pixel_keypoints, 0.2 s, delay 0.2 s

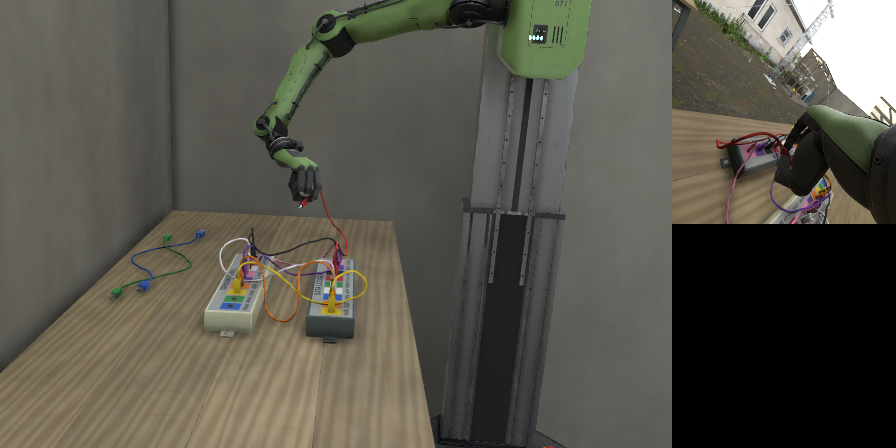R -68 -46 1567, 7 100 -6, 64 -9 -77, 2, tips 17 35 107, 18 59 108, 7 45 62, -10 43 55. Base. Camera 543, 4 -96 -27

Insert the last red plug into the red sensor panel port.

R450395479458473484460472485t501509495i501492496m500500500r500499500 B500500500
